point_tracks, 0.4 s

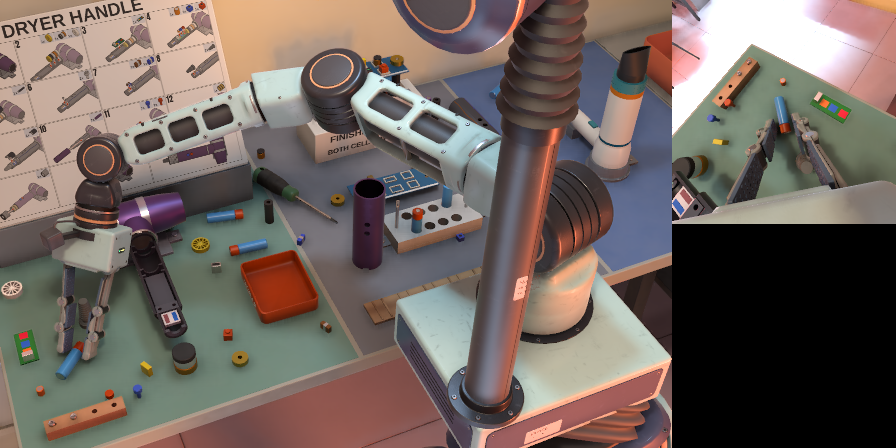R -384 174 1422, -19 96 19, -95 -23 22, 29. Base. Camera 1125, 0 -73 -68
0: (88.4, 262.8, 1.399)
1: (92.0, 343.9, 1.416)
2: (62.9, 335.6, 1.427)
base: (0.000, 0.000, 0.000)

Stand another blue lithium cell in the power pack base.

0: (88.3, 262.8, 1.399)
1: (83.6, 341.5, 1.419)
2: (71.1, 337.9, 1.424)
